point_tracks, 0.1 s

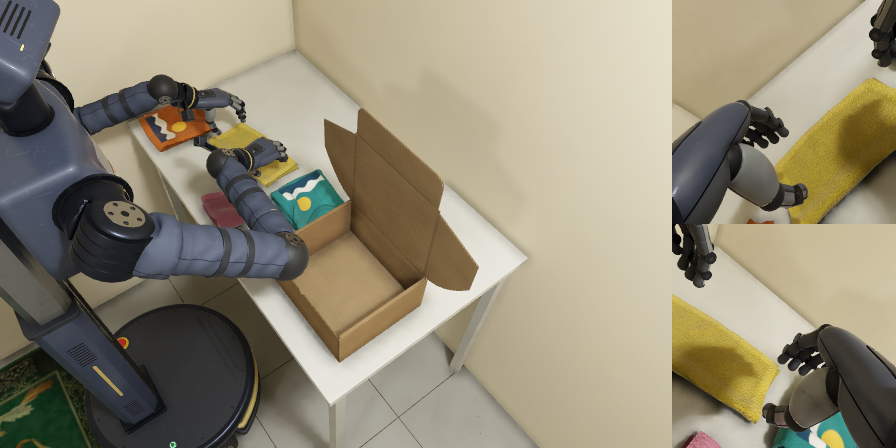R -188 -161 1437, 10 32 94, 60 -77 20, 50, tips 15 14 125, 21 79 126, 4 79 126, -12 80 122, -27 82 109. L -298 -280 1514, 20 51 83, -84 52 -12, 60, tips 15 -9 124, 21 -84 125, 4 -84 125, -12 -85 122, -28 -87 110. Base. Camera 1933, 0 -59 -81
0: (253.6, 141.4, 1.324)
1: (256.3, 172.3, 1.430)
2: (272.8, 152.6, 1.444)
3: (0.015, 0.014, 0.125)
4: (0.021, 0.079, 0.126)
5: (0.004, 0.079, 0.126)
6: (-0.012, 0.080, 0.122)
7: (-0.027, 0.082, 0.109)
10: (212.1, 92.6, 1.413)
11: (216.5, 130.4, 1.509)
12: (241.2, 116.1, 1.518)
13: (0.015, -0.009, 0.124)
14: (0.021, -0.084, 0.125)
15: (0.004, -0.084, 0.125)
16: (-0.012, -0.085, 0.122)
17: (-0.028, -0.087, 0.110)
base: (0.000, 0.000, 0.000)

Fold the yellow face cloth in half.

0: (255.6, 139.1, 1.311)
1: (257.1, 171.5, 1.414)
2: (273.6, 151.6, 1.431)
7: (-0.028, 0.082, 0.109)
10: (218.5, 91.8, 1.408)
11: (220.9, 129.4, 1.503)
12: (246.8, 117.3, 1.511)
13: (0.015, -0.009, 0.125)
16: (-0.012, -0.085, 0.121)
17: (-0.028, -0.086, 0.110)
